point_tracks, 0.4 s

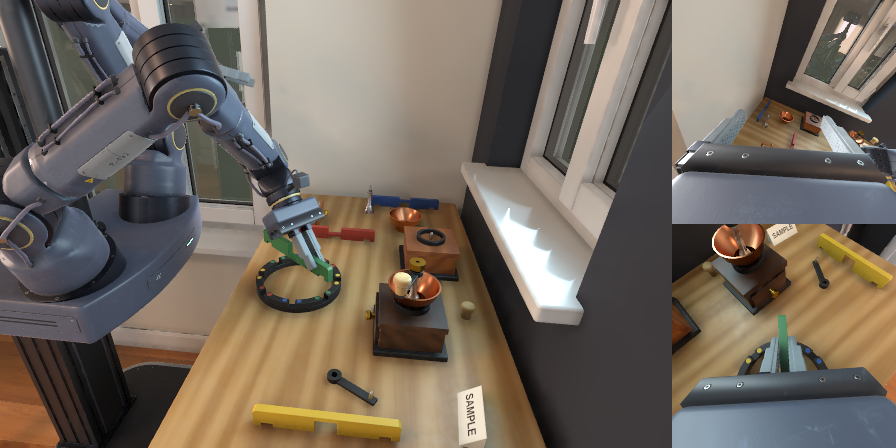R -42 74 781, 44 90 -6, -71 31 -63, 11. L -224 -365 1004, 96 22 16, 11 24 -97, 110. Base. Camera 529, 3 -88 -47
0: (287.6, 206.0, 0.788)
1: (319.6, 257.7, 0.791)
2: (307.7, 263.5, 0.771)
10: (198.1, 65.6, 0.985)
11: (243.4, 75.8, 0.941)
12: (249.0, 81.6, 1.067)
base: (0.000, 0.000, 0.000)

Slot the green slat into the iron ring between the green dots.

0: (290.1, 212.8, 0.809)
1: (317.5, 265.2, 0.805)
2: (309.6, 268.7, 0.793)
10: (198.2, 65.7, 0.985)
11: (243.5, 75.9, 0.942)
12: (249.1, 81.7, 1.067)
